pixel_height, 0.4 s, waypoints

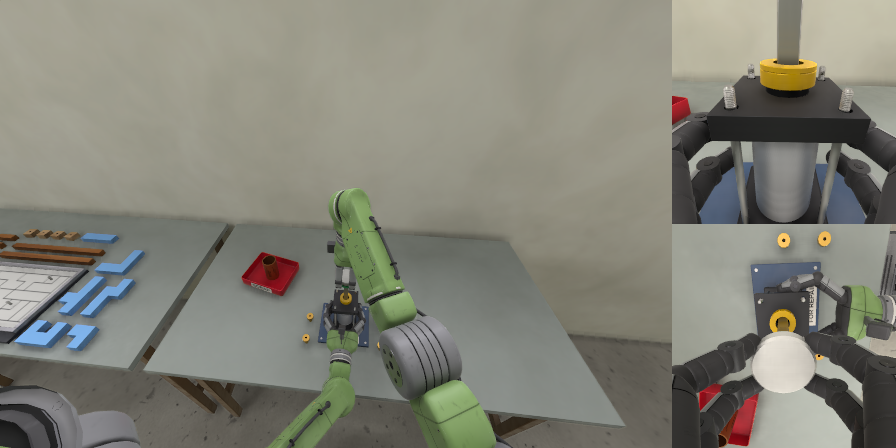R 30 571 442, 0 100 1, -11 1 -99, 32, tips 18 -24 145, 18 24 145, -18 23 145, -18 -23 145. L 30 740 438, 10 9 99, 99 0 -10, 74, tips 19 46 146, 18 -44 147, -18 -44 147, -18 45 147. Base. Camera 841, 0 64 77, 100 0 0

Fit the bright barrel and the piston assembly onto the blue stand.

R345284231499500500485t499529487i502457475m502459477r502542477 L344308101500500500513t500506500i500494500m500493500r500507499
